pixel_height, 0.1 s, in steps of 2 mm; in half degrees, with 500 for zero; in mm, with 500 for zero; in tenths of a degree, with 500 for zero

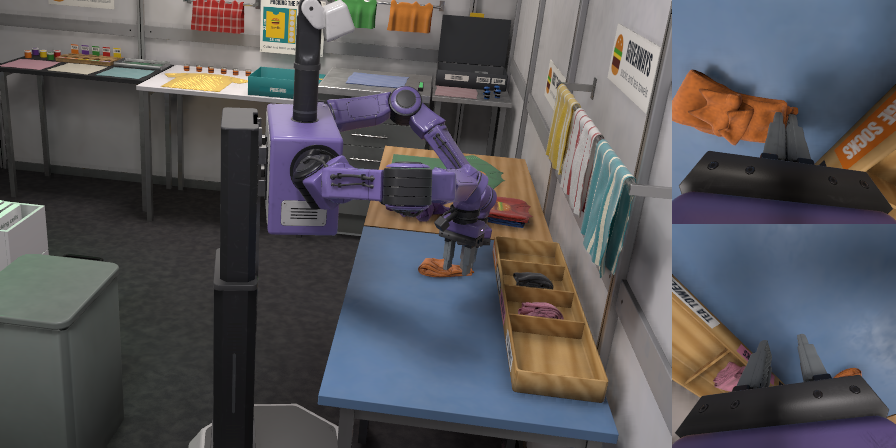R 340 761 1670, 0 100 -1, -83 0 55, 38. L 427 893 1970, -4 100 -1, 98 4 21, 6. Base. Camera 1709, 2 37 93, 100 -6 0

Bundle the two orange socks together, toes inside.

R456266474 L465266406500500501499 B500500500
